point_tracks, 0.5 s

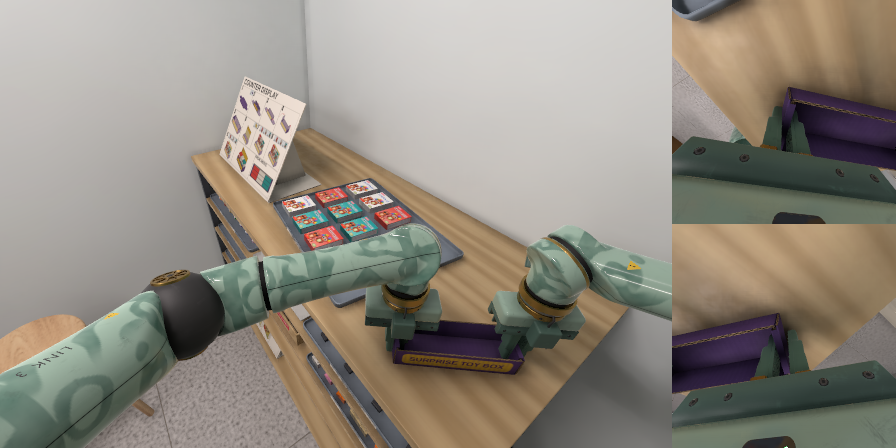R 298 214 535, -1 80 60, 100 6 -7, 13. L 103 207 550, 1 81 59, 99 5 -9, 8. Base. Head 7 36. Camera 513, 0 -80 -60
0: (539.2, 303.5, 0.463)
1: (501.3, 348.6, 0.536)
2: (521.3, 350.4, 0.534)
10: (402.3, 296.0, 0.479)
11: (402.2, 342.7, 0.549)
12: (386.1, 341.4, 0.552)
base: (0.000, 0.000, 0.000)
head: (0.121, 0.637)

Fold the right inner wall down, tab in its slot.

0: (536.5, 305.3, 0.467)
1: (499.2, 349.8, 0.540)
2: (520.3, 351.6, 0.537)
10: (402.1, 296.0, 0.479)
11: (401.9, 342.8, 0.549)
12: (385.9, 341.4, 0.552)
